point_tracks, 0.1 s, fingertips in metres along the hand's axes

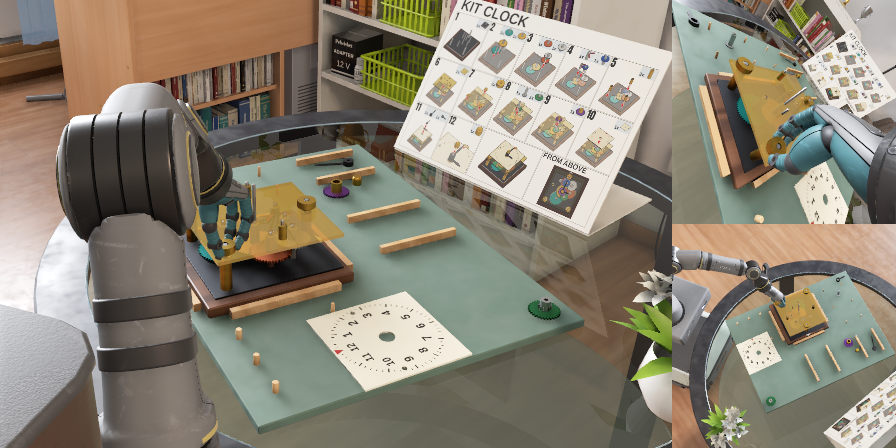R -139 26 1072, -4 88 48, 51 -39 76, 18, tips 11 23 104, 21 54 106, 6 54 105. Base. Camera 649, 3 -87 -49
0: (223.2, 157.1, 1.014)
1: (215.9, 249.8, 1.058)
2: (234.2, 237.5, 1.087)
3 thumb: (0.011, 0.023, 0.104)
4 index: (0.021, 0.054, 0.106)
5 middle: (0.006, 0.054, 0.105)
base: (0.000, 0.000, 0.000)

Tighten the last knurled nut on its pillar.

0: (221.2, 156.7, 1.014)
1: (215.6, 244.3, 1.069)
2: (232.9, 240.9, 1.077)
3 thumb: (0.018, 0.040, 0.099)
4 index: (0.019, 0.042, 0.102)
5 middle: (0.005, 0.046, 0.102)
